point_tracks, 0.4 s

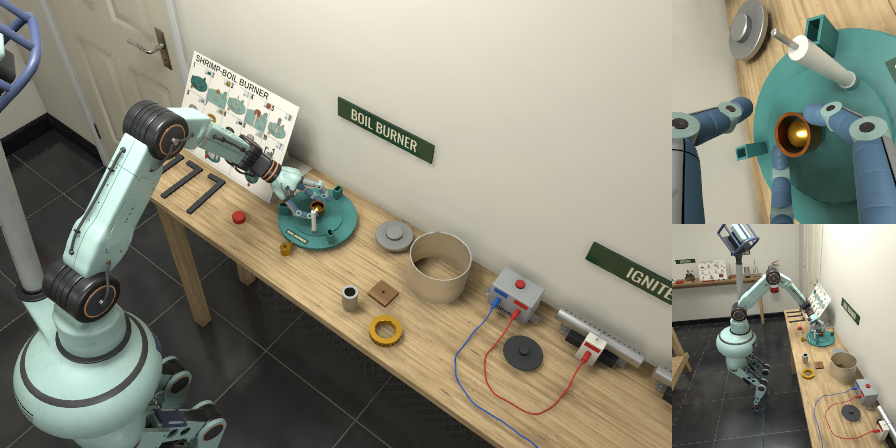R -49 -53 1688, 75 52 40, -64 44 64, 49, tips 0 -39 147, 23 15 148, -29 12 148. Base. Camera 1330, 0 -64 -76
0: (283.0, 179.7, 1.640)
1: (325.1, 197.8, 1.666)
2: (309.6, 209.3, 1.710)
3: (0.000, -0.039, 0.147)
4: (0.023, 0.015, 0.148)
5: (-0.029, 0.012, 0.148)
base: (0.000, 0.000, 0.000)

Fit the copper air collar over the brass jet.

0: (283.2, 182.2, 1.647)
1: (323.4, 201.5, 1.678)
2: (311.4, 210.4, 1.712)
4: (0.013, 0.012, 0.144)
5: (-0.019, 0.011, 0.146)
